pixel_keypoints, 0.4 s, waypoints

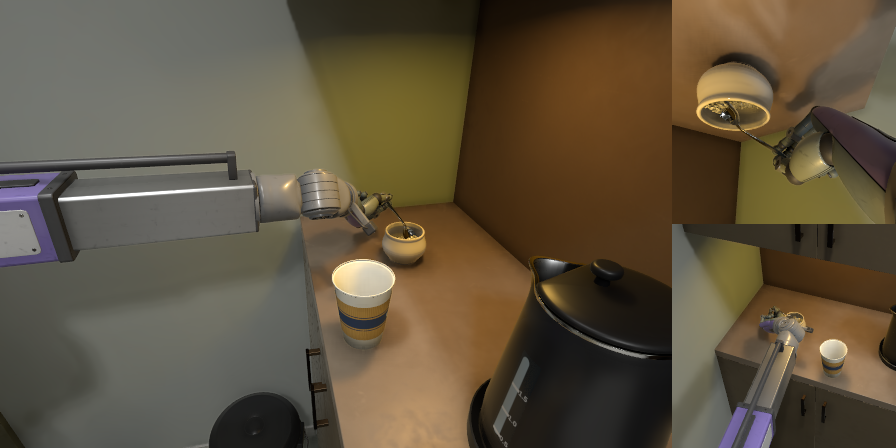R 105 -50 779, 78 -37 51, -27 53 80, 0, tips 14 40 121, 24 51 120, 7 53 123, -8 29 64, -17 31 56. Camera 422, -2 -89 -46

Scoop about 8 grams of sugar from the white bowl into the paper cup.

R500490513544456513541469516t502509497i498496498m500495498r500500499l501500501
